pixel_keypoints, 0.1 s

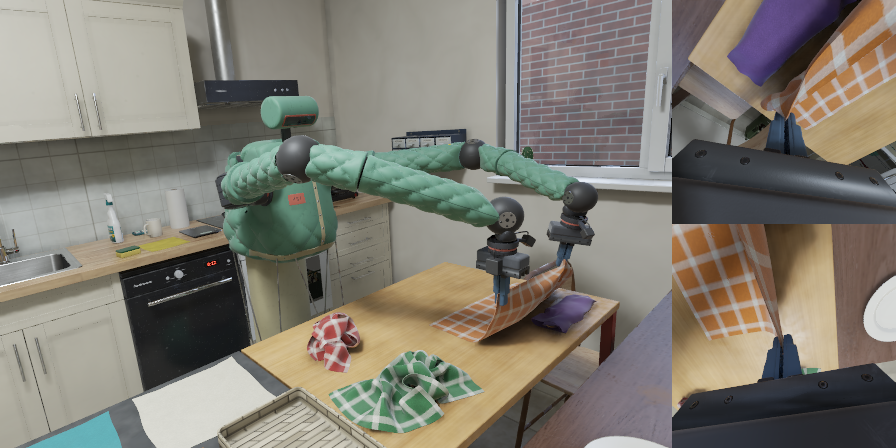R 400 182 1029, 7 97 25, 63 15 -77, 2. L 684 115 1289, -5 92 39, -96 -14 22, 3. Base. Camera 707, -8 -97 -23

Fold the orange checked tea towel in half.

R654534519652603512657604518 L728497507714550505726552504 B500500500
